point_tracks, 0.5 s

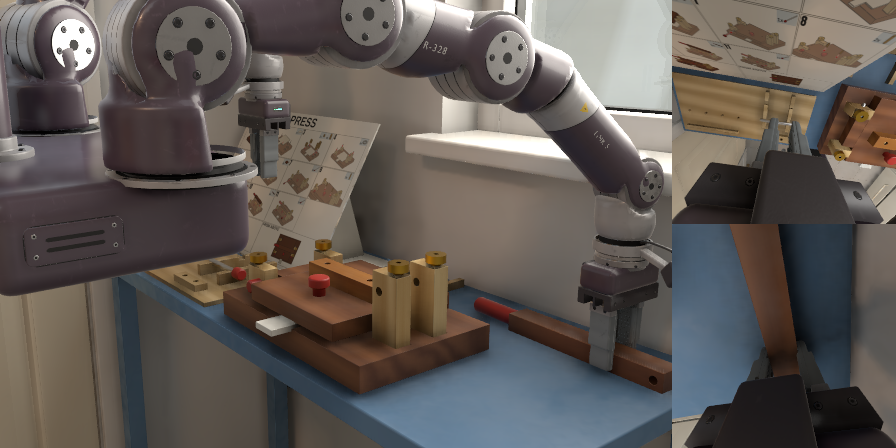R 353 166 960, 1 97 24, 83 -14 54, 36. L -124 -95 1310, 0 97 24, 59 20 -79, 18. Base. Camera 409, -1 -97 -24
0: (619.7, 262.8, 0.931)
1: (597.8, 358.2, 0.945)
2: (625.5, 348.1, 0.975)
10: (262.2, 98.7, 1.281)
11: (269.3, 170.0, 1.295)
12: (258.2, 167.0, 1.324)
base: (0.000, 0.000, 0.000)

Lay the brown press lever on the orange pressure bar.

0: (619.3, 255.2, 0.927)
1: (599.8, 350.2, 0.943)
2: (622.7, 342.1, 0.968)
